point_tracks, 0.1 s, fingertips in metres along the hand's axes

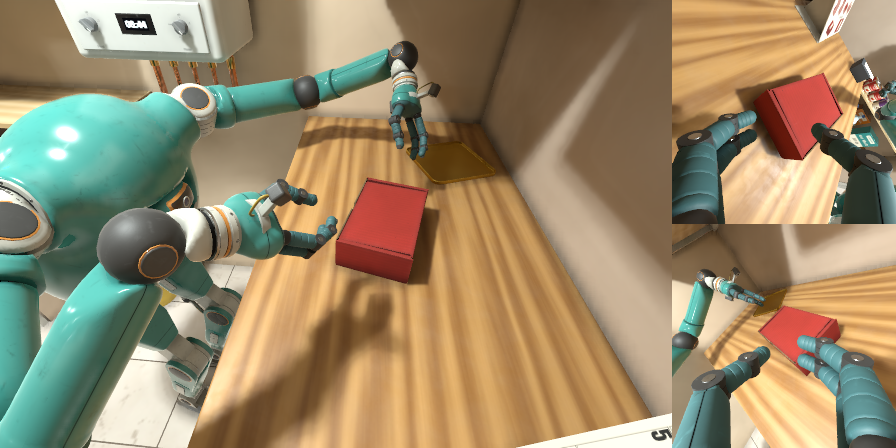R -29 -16 474, 65 -16 74, 49 83 -26, 30, tips 0 -24 145, 12 23 147, -12 23 147. L 170 -178 738, 2 98 -18, -68 -12 -73, 61, tips 0 39 145, 12 -38 147, -12 -38 146. Base. Camera 492, 1 -75 -66
0: (246.8, 225.6, 0.385)
1: (307.7, 199.2, 0.481)
2: (323.5, 226.4, 0.468)
3 thumb: (0.000, -0.024, 0.145)
4 index: (0.012, 0.023, 0.147)
5 middle: (-0.012, 0.023, 0.147)
10: (404.9, 99.3, 0.759)
11: (398.8, 141.3, 0.709)
12: (416.5, 151.4, 0.767)
13 thumb: (0.000, 0.039, 0.145)
14 index: (0.012, -0.038, 0.147)
15 middle: (-0.012, -0.038, 0.146)
base: (0.000, 0.000, 0.000)

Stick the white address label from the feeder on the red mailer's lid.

0: (201.5, 250.3, 0.348)
1: (286.0, 213.9, 0.431)
2: (297.9, 248.6, 0.423)
3 thumb: (0.000, -0.024, 0.146)
10: (405.0, 99.5, 0.759)
11: (398.7, 141.5, 0.709)
12: (416.5, 151.6, 0.768)
13 thumb: (0.000, 0.040, 0.145)
14 index: (0.012, -0.039, 0.147)
15 middle: (-0.012, -0.039, 0.146)
